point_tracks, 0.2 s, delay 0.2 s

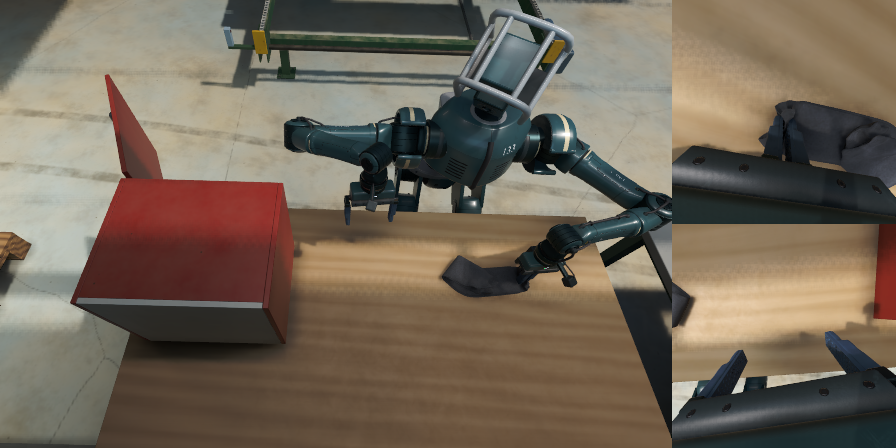R 92 -16 982, -1 67 75, -99 8 -8, 110. L 558 165 1054, -8 61 78, -99 6 -15, 6. Base. Camera 1819, 2 -50 -87
0: (371.8, 185.2, 0.893)
1: (391.0, 215.6, 0.987)
2: (345.1, 219.1, 0.977)
10: (543.8, 256.7, 0.960)
11: (517.9, 278.7, 1.052)
12: (525.7, 278.0, 1.056)
base: (0.000, 0.000, 0.000)

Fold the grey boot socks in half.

0: (371.8, 185.4, 0.893)
1: (391.0, 215.7, 0.987)
2: (345.2, 219.3, 0.977)
10: (542.7, 257.0, 0.960)
11: (518.1, 278.7, 1.054)
12: (524.3, 278.2, 1.056)
